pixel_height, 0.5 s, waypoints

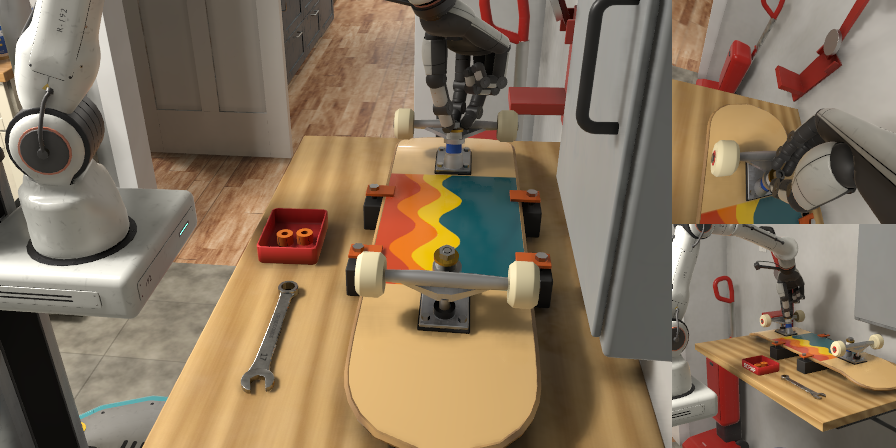R 173 431 1081, 0 99 -16, 71 11 69, 12, tips 21 50 177, 33 82 178, 9 83 178, -14 57 94, -30 55 85. Base. Camera 573, -2 50 87, 100 4 0

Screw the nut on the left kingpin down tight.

R453118141498540492488t504532487i497486494m499484492r500500492l501501492
